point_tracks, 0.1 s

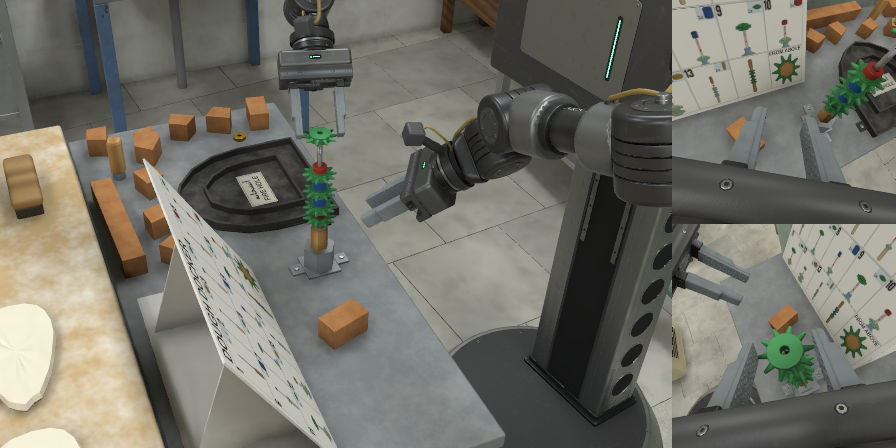R -24 -144 1336, 9 98 -20, -99 6 -11, 52. L 54 -21 1268, -76 40 51, 19 -61 77, 34. Base. Camera 985, 2 -78 -62
0: (312.5, 53.6, 1.360)
1: (342.6, 126.8, 1.340)
2: (295.0, 129.3, 1.332)
10: (441.6, 172.4, 1.207)
11: (375.6, 197.2, 1.289)
12: (369.6, 219.4, 1.247)
base: (0.000, 0.000, 0.000)

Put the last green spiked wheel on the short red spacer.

0: (312.4, 56.2, 1.356)
1: (339.2, 129.8, 1.336)
2: (298.2, 131.9, 1.329)
10: (441.6, 172.4, 1.207)
11: (375.6, 197.1, 1.288)
12: (369.7, 219.4, 1.247)
